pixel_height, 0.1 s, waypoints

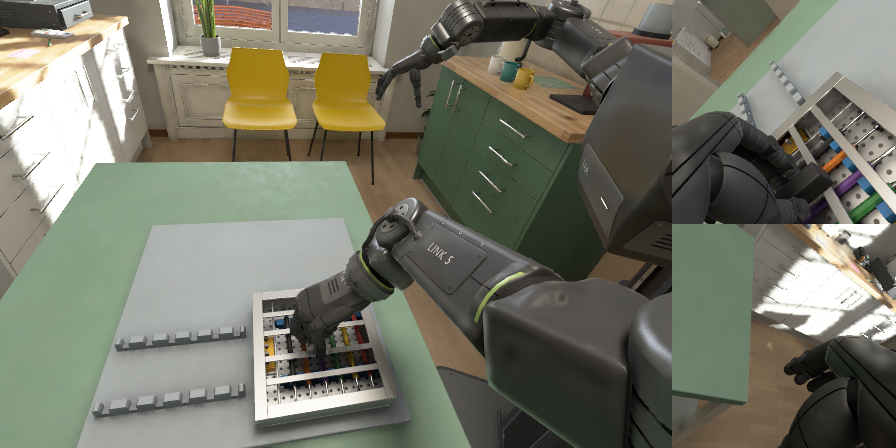R 179 268 860, 0 100 0, -95 0 31, 81, tips 13 -10 103, 18 89 104, 3 90 105, -11 90 102, -24 88 86. L 14 420 294, -2 100 -3, 98 2 20, 9, tips 13 -27 104, 21 -49 106, 5 -50 106, -9 -35 47, -18 -35 43. Base. Camera 481, 6 61 79, 100 -9 0

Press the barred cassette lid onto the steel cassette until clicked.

R398099213500500500500t500500500 L316332058500500500491t502486495i498508497m500506497r500500500l501501501 B500500500
